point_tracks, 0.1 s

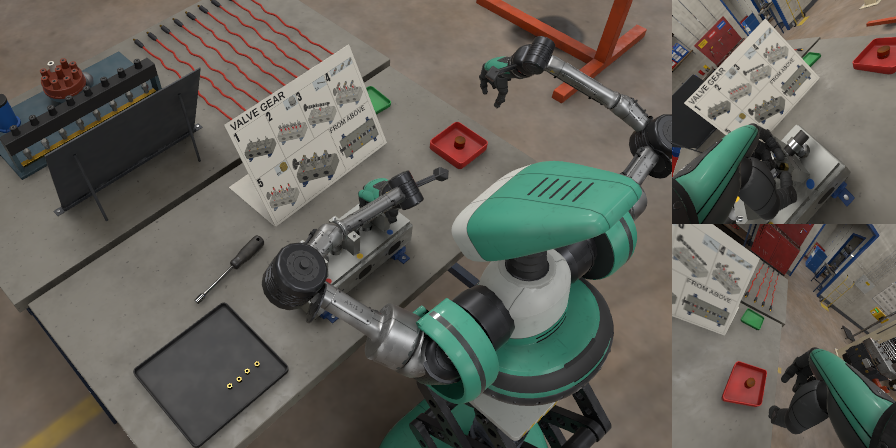R 383 -315 1681, 2 61 80, -43 -71 55, 23, tips 15 21 125, 15 73 125, 6 44 74, -10 40 66, -21 39 59. L 111 -26 1588, 4 61 79, 48 68 -55, 7, tips 17 -31 106, 18 -63 108, 6 -43 74, -10 -40 66, -21 -39 59. Base. Camera 1404, -2 -61 -80
0: (498.6, 56.4, 1.586)
1: (495.2, 100.6, 1.670)
2: (485.5, 90.1, 1.693)
3: (0.015, 0.021, 0.125)
4: (0.015, 0.073, 0.125)
5: (0.006, 0.044, 0.074)
6: (-0.010, 0.040, 0.066)
7: (-0.021, 0.039, 0.059)
10: (383.6, 177.8, 1.493)
11: (385.7, 216.0, 1.580)
12: (379.6, 208.1, 1.595)
13: (0.017, -0.031, 0.106)
14: (0.018, -0.063, 0.108)
15: (0.006, -0.043, 0.074)
16: (-0.010, -0.040, 0.066)
17: (-0.021, -0.039, 0.059)
base: (0.000, 0.000, 0.000)

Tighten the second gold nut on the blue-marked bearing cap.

0: (498.7, 56.3, 1.587)
1: (495.3, 100.5, 1.670)
2: (485.6, 90.1, 1.694)
6: (-0.010, 0.040, 0.065)
7: (-0.021, 0.039, 0.060)
10: (384.8, 177.7, 1.492)
11: (388.2, 214.4, 1.582)
12: (378.0, 209.6, 1.592)
13: (0.017, -0.030, 0.106)
15: (0.006, -0.044, 0.074)
17: (-0.021, -0.040, 0.059)
